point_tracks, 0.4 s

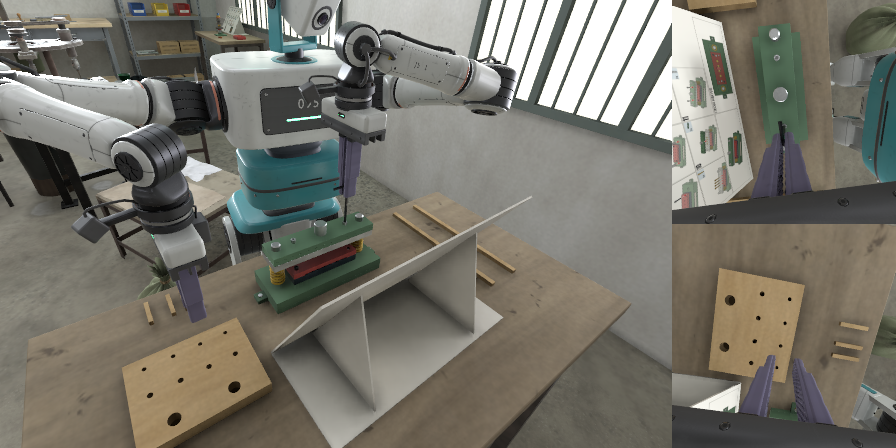R -228 131 547, -5 82 57, -59 -49 65, 25. L 23 -70 684, -4 82 57, -59 -48 65, 4. Base. Camera 539, 4 -82 -58
0: (176.0, 246.7, 0.478)
1: (197.3, 314.2, 0.532)
2: (188.3, 296.0, 0.561)
10: (350.3, 129.7, 0.616)
11: (342.7, 185.6, 0.692)
12: (350.1, 190.6, 0.676)
base: (0.000, 0.000, 0.000)

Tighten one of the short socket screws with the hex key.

10: (350.5, 126.0, 0.611)
11: (343.4, 182.9, 0.686)
12: (349.9, 187.0, 0.674)
